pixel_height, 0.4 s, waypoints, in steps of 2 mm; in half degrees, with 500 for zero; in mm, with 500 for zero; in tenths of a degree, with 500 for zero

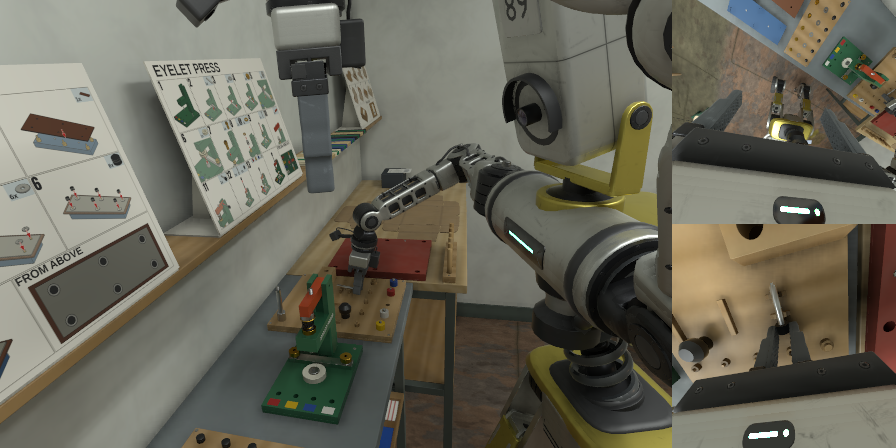R 15 575 1023, -17 98 5, 27 0 96, 17. L -21 81 383, 0 100 0, -4 0 100, 110. Base. Camera 1429, -3 35 94, 100 8 0

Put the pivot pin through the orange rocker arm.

R357283433500501500484 L319159674 B500500500
